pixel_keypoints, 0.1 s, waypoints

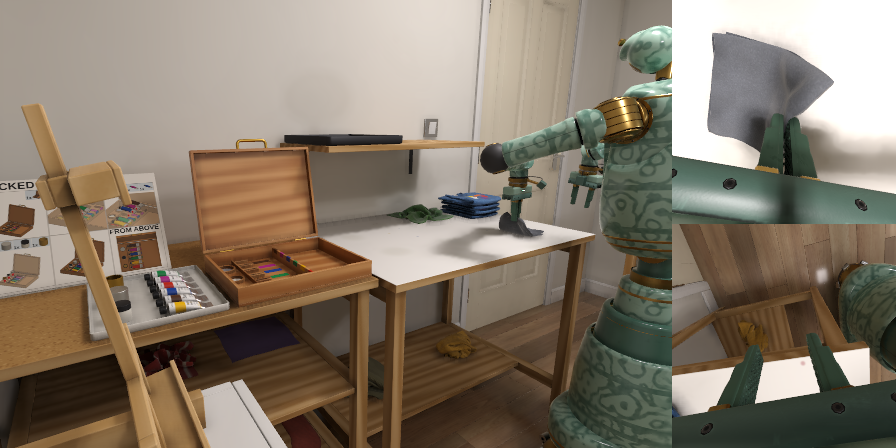R 988 -85 1661, -5 95 32, 52 30 -80, 46. L 675 -24 1544, 3 97 24, -85 15 -50, 4. Base. Camera 397, 0 -97 -23

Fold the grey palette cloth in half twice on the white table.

R748424500733464500749470500 L680441500676489502678487498 B500499500
